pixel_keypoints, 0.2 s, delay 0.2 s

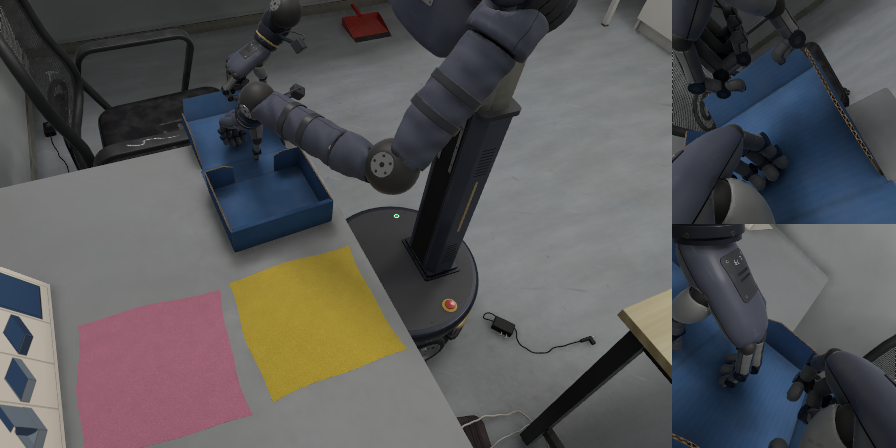R -215 -298 1210, -12 66 74, -85 32 -42, 22, tips 16 21 106, 17 72 108, 6 44 75, -10 40 66, -21 39 60. L -202 -180 1185, -2 66 75, 56 63 -54, 54, tips 14 -16 124, 20 -87 125, 4 -81 125, -13 -79 121, -28 -80 109. Base. Camera 1633, 6 -64 -77

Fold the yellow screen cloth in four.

R406225470415294471401299474t500500500i500500500m500500501r500500500l500500500 L410303452422382460406358455t500502500i501507500m500502500r500499500l500499500 B500500500
